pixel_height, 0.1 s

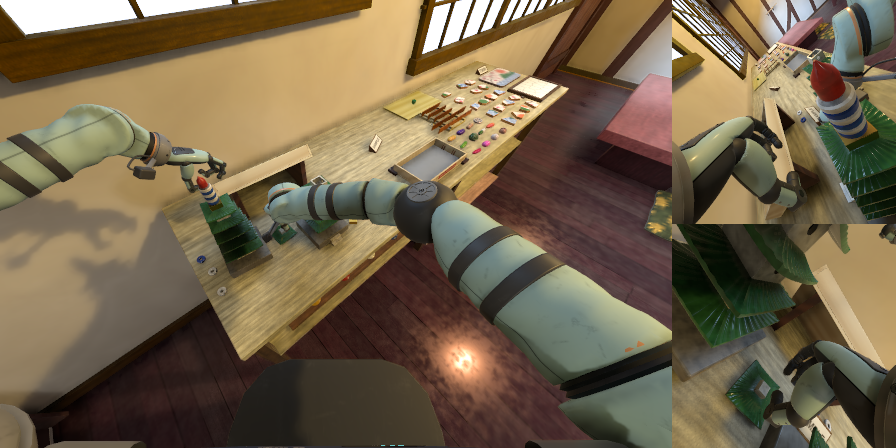R -166 542 402, 9 99 8, -69 0 72, 15, tips 14 20 90, 14 58 92, 5 37 63. L -304 383 406, 5 100 -5, -66 0 -76, 24, tips 13 -14 90, 13 -64 91, 5 -37 62. Base. Head 0 46. Camera 595, 0 80 60, 100 0 0

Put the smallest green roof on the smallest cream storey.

R279223053500500500499t500499500i500500500m500500499 L204191198498481497500t500501500i500500500m500500499 B500500500
